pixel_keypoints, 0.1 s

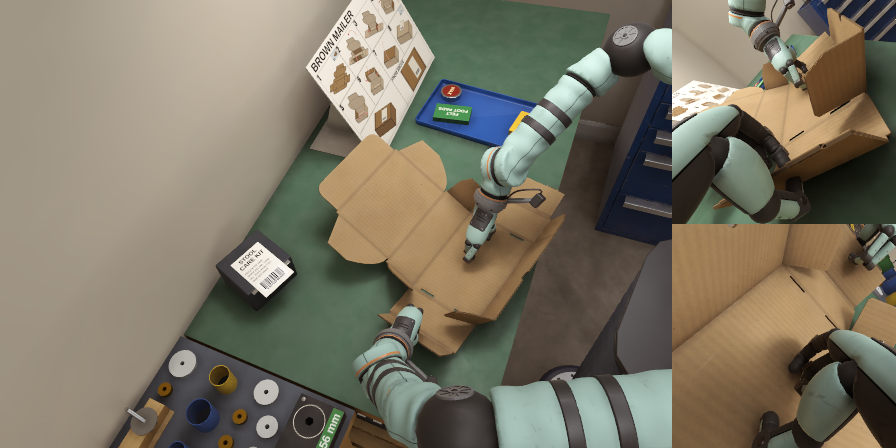R 304 54 1145, 21 50 84, -65 71 -26, 28, tips 13 11 90, 13 66 90, 6 37 62. L 148 197 1016, 23 33 92, -28 92 -27, 0, tips 13 -22 93, 18 -34 84, 5 -37 59. Base. Camera 996, -13 -58 -81

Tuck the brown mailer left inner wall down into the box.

R641499507649524508634554507t500500500i497516505m500500500 L570638501576661502577649500t502487492i501507498m500500497 B500500500
